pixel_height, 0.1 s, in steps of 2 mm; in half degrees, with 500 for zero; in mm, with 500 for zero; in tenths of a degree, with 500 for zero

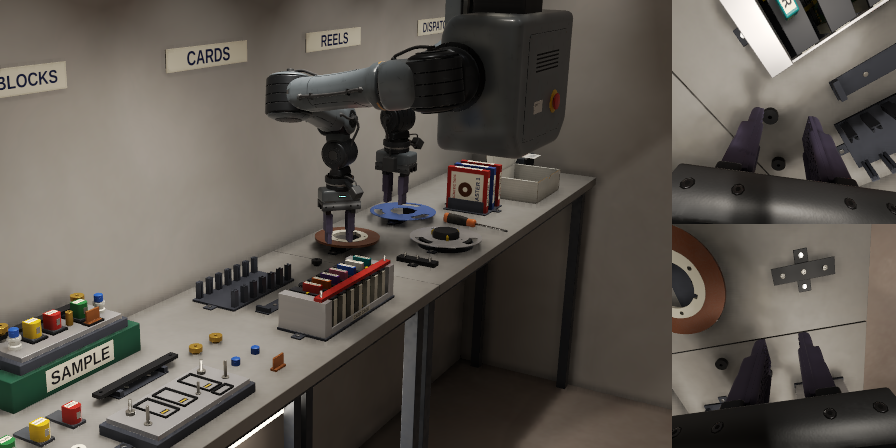R 159 594 2282, 0 100 0, 86 0 -51, 31. L 16 656 2140, 0 100 0, -96 0 -27, 42. Base. Camera 1626, 0 28 96, 100 -1 0

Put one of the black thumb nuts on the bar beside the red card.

R394197516500500500500 L339242472501485501500 B500500500
